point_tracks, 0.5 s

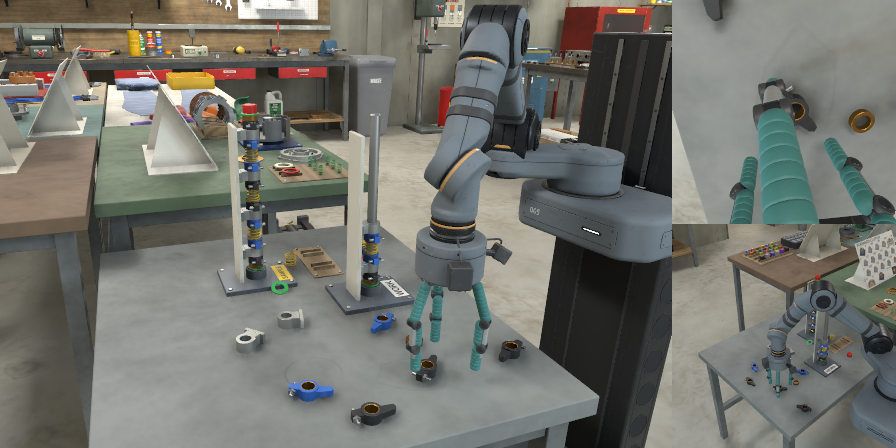R 165 202 885, -1 94 35, -88 -17 44, 90. Base. Camera 529, 1 -94 -34
0: (446.7, 283.2, 0.843)
1: (475.8, 362.1, 0.861)
2: (407.9, 343.1, 0.909)
base: (0.000, 0.000, 0.000)

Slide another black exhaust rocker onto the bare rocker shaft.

0: (445.1, 299.0, 0.853)
1: (469.0, 375.6, 0.874)
2: (411.0, 358.7, 0.915)
